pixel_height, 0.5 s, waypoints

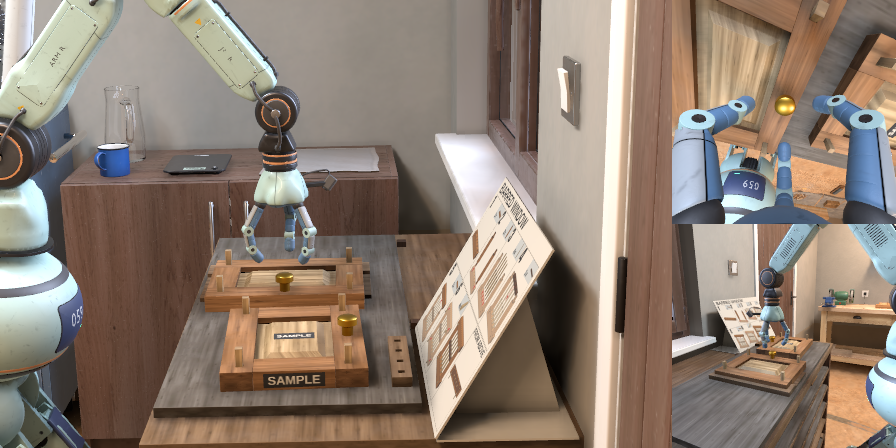R -105 553 1877, 0 100 0, -18 0 -98, 74, tips 0 -45 147, 39 22 147, -38 23 146. Base. Camera 672, -1 26 97, 100 2 0

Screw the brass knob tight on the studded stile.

R281211191500500500501t500500500i501500500m500500500
